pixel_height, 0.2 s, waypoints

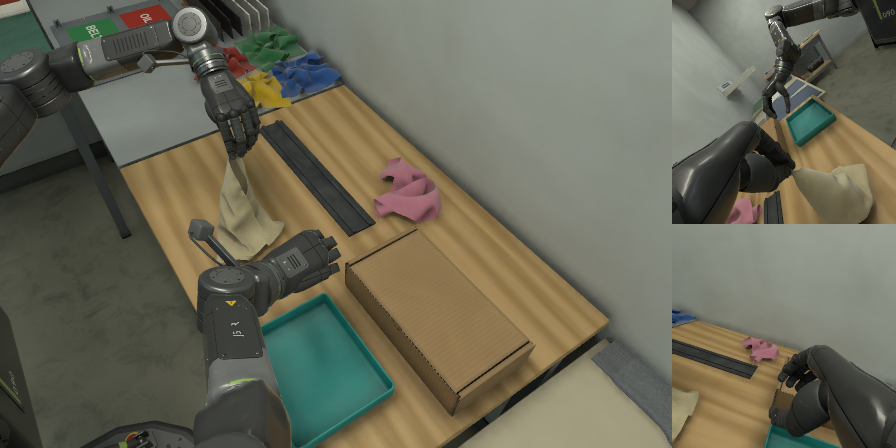R -55 666 506, 2 84 54, 82 -32 47, 34, tips 14 23 124, 21 71 125, 4 71 125, -13 72 122, -28 74 110. L -189 631 726, 15 95 -26, -47 31 83, 0, tips 13 -48 123, 22 -51 126, 5 -53 127, -13 -47 122, -27 -49 109. Base. Camera 841, 0 76 65, 100 0 0

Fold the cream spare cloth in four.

R299255168493501497500t500500500i500499500m500499500r500499500l500499500 L229150189498498499500t506474485i497521490m500512493r500500500l500500500 B500500500
